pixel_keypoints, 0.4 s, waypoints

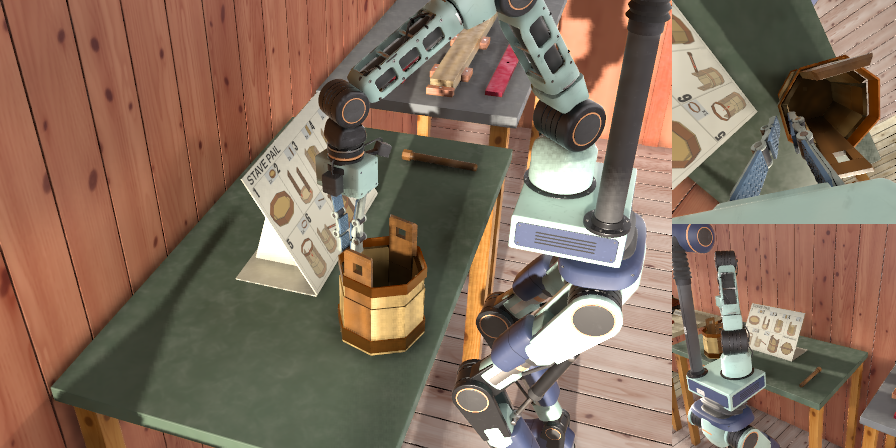R 26 33 1484, 5 83 56, 79 31 -53, 18. Base. Camera 1856, -3 -82 -57

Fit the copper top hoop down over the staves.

R514438496495508508539536483 B500500500
